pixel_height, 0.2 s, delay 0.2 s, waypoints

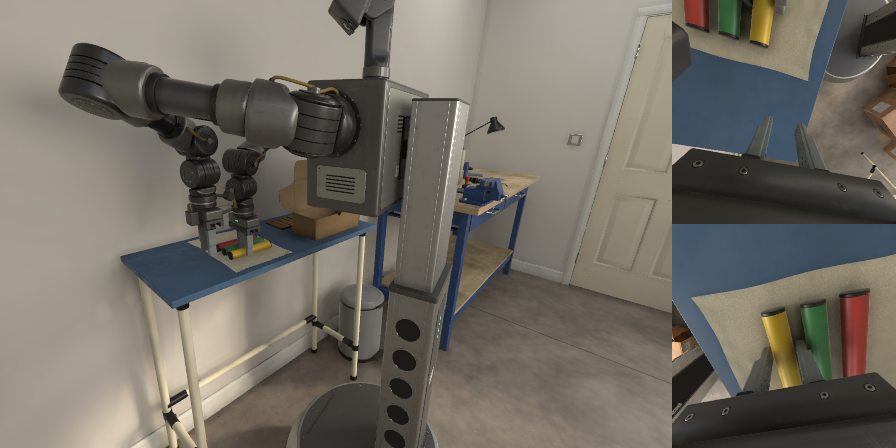R -283 413 953, 0 100 0, -73 0 68, 32. L -341 346 804, 0 100 0, 73 0 -68, 32. Base. Camera 431, 1 31 95, 100 -3 0

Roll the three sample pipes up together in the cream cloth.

R245247025500501500499 L208247085 B500500499
